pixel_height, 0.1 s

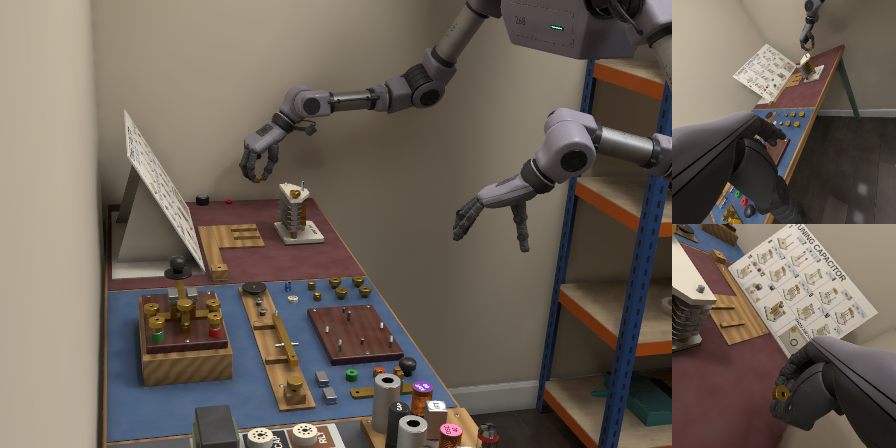R -170 629 2059, -12 99 9, -82 -5 -58, 17, tips 15 30 124, 22 61 125, 5 63 125, -12 43 56, -28 40 51. L 314 532 1423, -5 100 2, 91 5 -41, 96, tips 15 12 123, 26 -105 124, 5 -106 125, -16 -106 122, -40 -102 103. Base. Camera 721, 2 34 94, 100 -5 0

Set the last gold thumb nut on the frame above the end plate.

R262173106499468500485t502519493i499492497m500490496r500500500l500500500 L492237189 B500500500
